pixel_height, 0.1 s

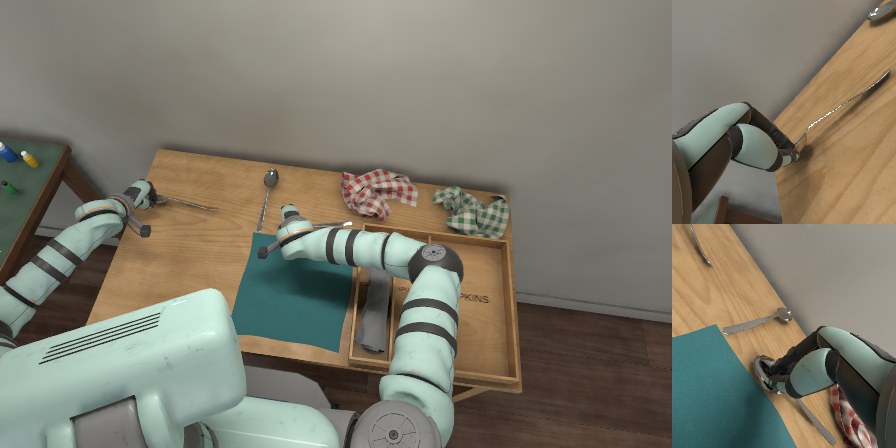R -81 952 492, -2 99 12, -16 -12 98, 0, tips 12 31 104, 18 43 106, 4 45 105. L -423 945 558, 5 97 25, -16 26 -95, 0, tips 13 -33 104, 14 -43 105, 4 -43 104. Base. Camera 985, 3 88 47, 100 -3 0

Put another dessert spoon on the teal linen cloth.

R289224037490500498508t500498500i500506500m500503500 L153199047t503486495i502511495m500504498
